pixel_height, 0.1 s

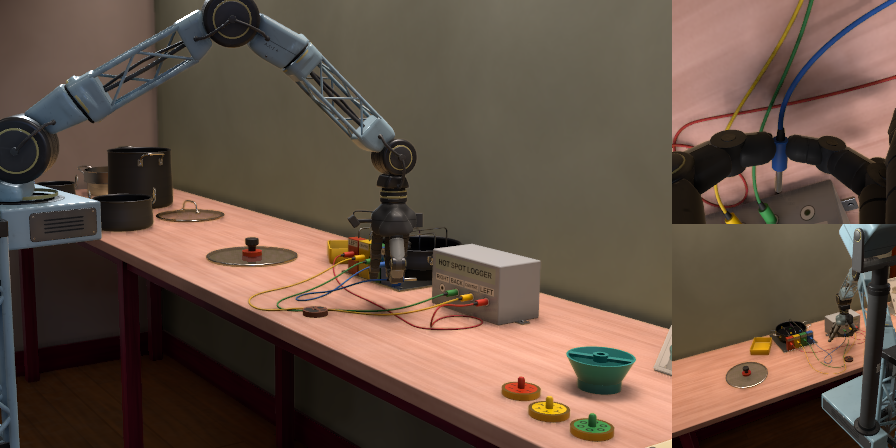R 130 487 2095, 1 100 -5, -10 5 99, 6, tips 0 -19 157, 30 103 173, 0 11 160, -30 95 176. Camera 559, 0 17 99, 100 0 0

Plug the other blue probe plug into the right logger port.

R402281070495470498494t500508495i500505497m500487492r500500500
